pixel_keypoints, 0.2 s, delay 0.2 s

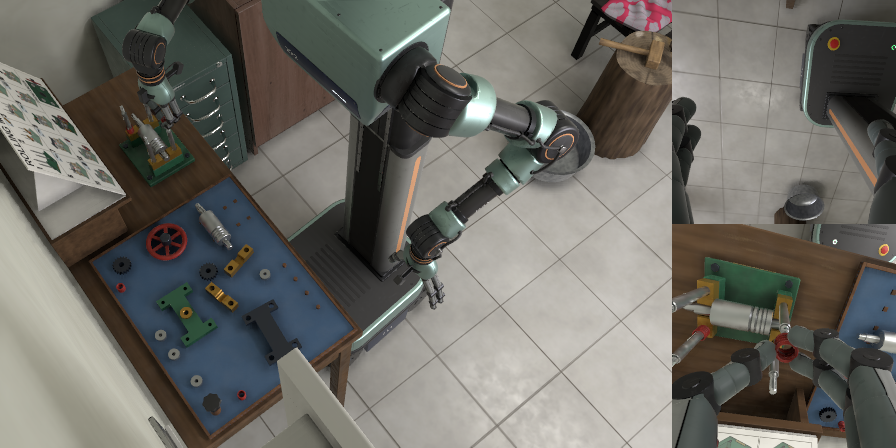R -409 -252 1755, -2 49 87, 80 53 -28, 8, tips 0 -14 145, 12 11 146, -12 11 146. L 187 133 1753, -2 46 89, -67 -66 33, 126, tips 0 75 145, 12 -74 147, -12 -74 147. Base. Camera 2446, 2 -46 -89

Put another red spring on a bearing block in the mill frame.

R322308521328353519335358521t500509497i500492497m500493497 L583550500 B500500500
